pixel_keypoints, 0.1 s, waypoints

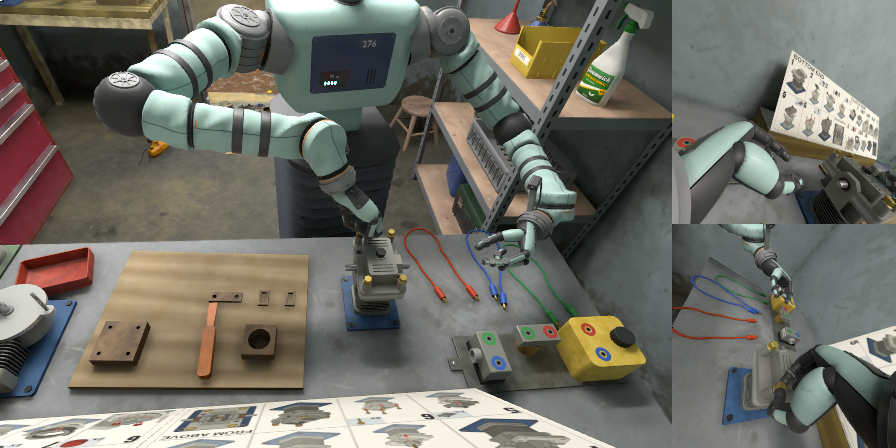R 45 21 703, -7 68 73, 81 47 -35, 2, tips 15 29 89, 15 50 92, 5 36 59. L 282 56 693, -98 20 9, -9 -72 69, 12, tips 13 -22 104, 13 -56 105, 5 -37 62. Base. Camera 678, 6 -69 -72

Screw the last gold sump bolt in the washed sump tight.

R530444503521510504522519499t500505498i502493497m500500497 L711525500645534497649551503t500500500i500500500m500500500 B500500500
